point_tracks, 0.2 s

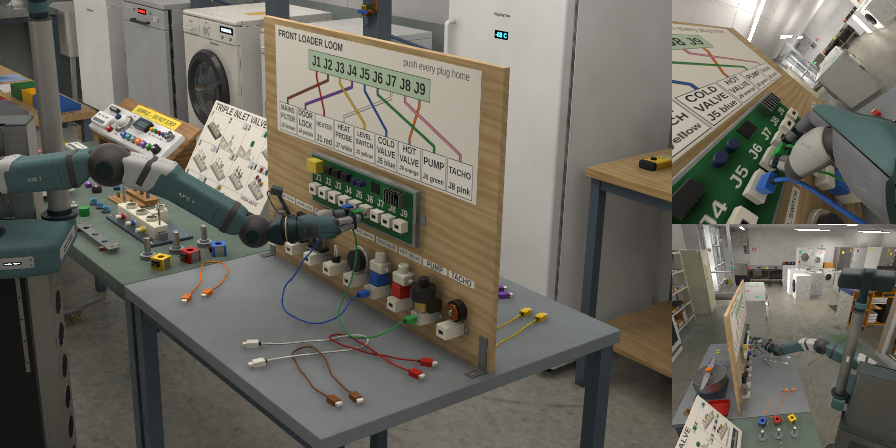R 49 -23 2312, 84 -28 47, 54 28 -79, 3, tips 16 34 124, 16 60 126, 7 46 62. Base. Camera 995, -1 -94 -33
0: (311.8, 227.6, 2.255)
1: (353.8, 211.4, 2.321)
2: (359.6, 214.2, 2.303)
3: (0.016, 0.034, 0.124)
4: (0.016, 0.060, 0.126)
5: (0.007, 0.046, 0.062)
base: (0.000, 0.000, 0.000)

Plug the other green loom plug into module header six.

0: (312.2, 227.8, 2.255)
1: (354.7, 211.7, 2.320)
2: (359.6, 214.1, 2.304)
3: (0.019, 0.066, 0.109)
4: (0.022, 0.026, 0.108)
5: (0.007, 0.045, 0.062)
base: (0.000, 0.000, 0.002)
